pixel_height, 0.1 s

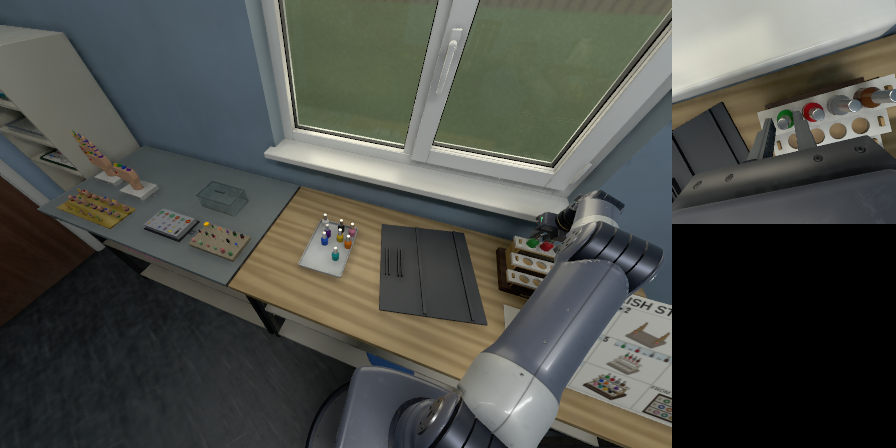R 686 642 512, 11 94 33, 94 1 -35, 28. Base. Camera 810, 0 75 66, 100 0 0

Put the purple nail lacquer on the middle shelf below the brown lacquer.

R541233179
